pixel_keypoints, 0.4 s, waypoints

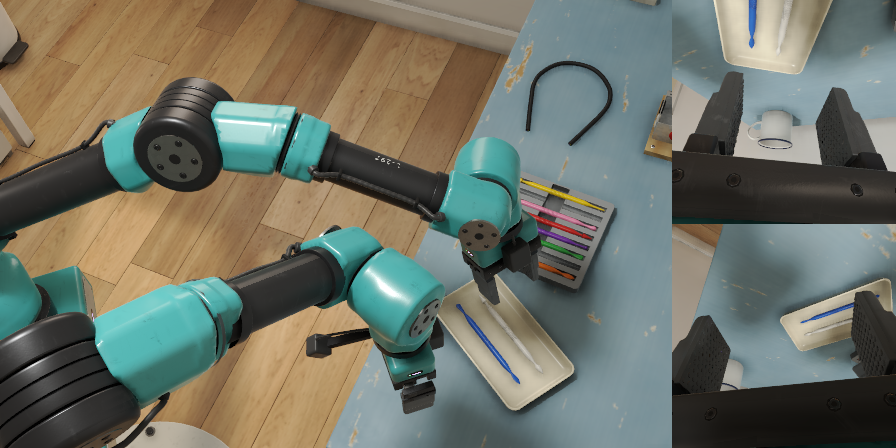R 87 180 1103, 10 53 84, -28 -80 53, 94. L 243 78 1228, 27 73 63, 85 -49 20, 57. Camera 1249, -10 -53 -84

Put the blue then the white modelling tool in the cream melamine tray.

L656483497690557497647597497
